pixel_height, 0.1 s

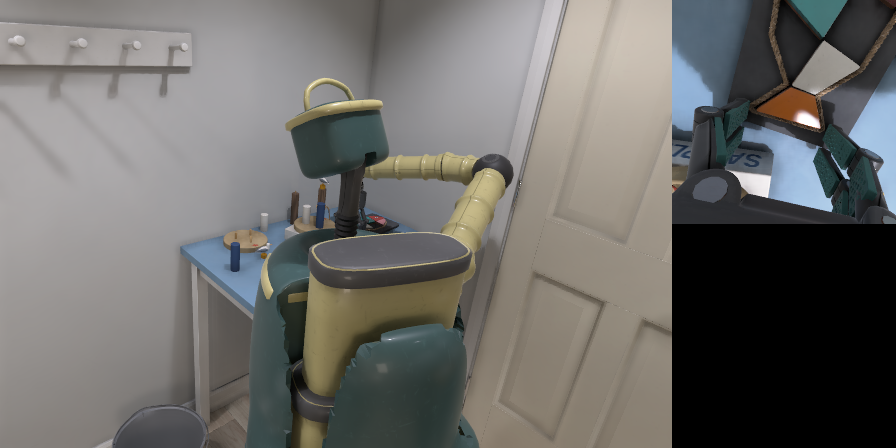R 118 706 1626, 0 100 1, 79 0 -61, 85. Base. Camera 736, 4 39 92, 100 -9 0

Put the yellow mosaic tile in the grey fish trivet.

R350226033 B500500500
